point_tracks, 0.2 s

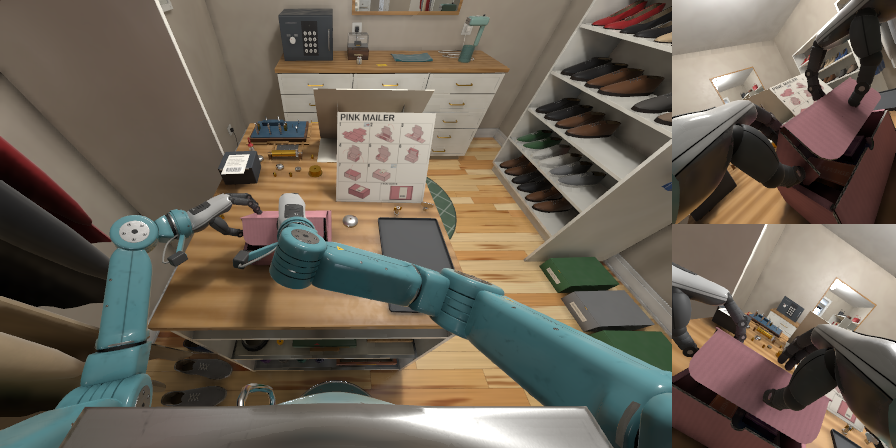R -112 -5 526, -22 25 94, 0 -97 26, 44, tips 15 18 125, 21 76 125, 4 76 126. L -218 -8 574, 55 30 78, -42 90 -5, 45, tips 15 -16 124, 21 -76 125, 4 -77 125. Base. Head 0 50. Camera 553, 0 -64 -77
0: (288.6, 203.6, 0.413)
1: (286.6, 234.0, 0.518)
2: (288.0, 207.9, 0.534)
3: (0.015, 0.018, 0.125)
4: (0.021, 0.076, 0.125)
5: (0.004, 0.076, 0.126)
10: (202.7, 202.5, 0.481)
11: (244.3, 231.4, 0.572)
12: (255.5, 208.6, 0.576)
13: (0.015, -0.016, 0.124)
14: (0.021, -0.076, 0.125)
15: (0.004, -0.077, 0.125)
base: (0.000, 0.000, 0.000)
head: (-0.001, 0.872)

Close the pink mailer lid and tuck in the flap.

0: (290.4, 204.9, 0.429)
1: (288.2, 234.2, 0.534)
2: (289.5, 208.8, 0.551)
3: (0.015, 0.017, 0.125)
5: (0.004, 0.077, 0.125)
10: (202.8, 202.3, 0.481)
11: (245.6, 228.7, 0.573)
12: (254.3, 211.1, 0.575)
13: (0.017, -0.019, 0.124)
14: (0.020, -0.072, 0.125)
15: (0.004, -0.076, 0.125)
head: (-0.003, 0.872)
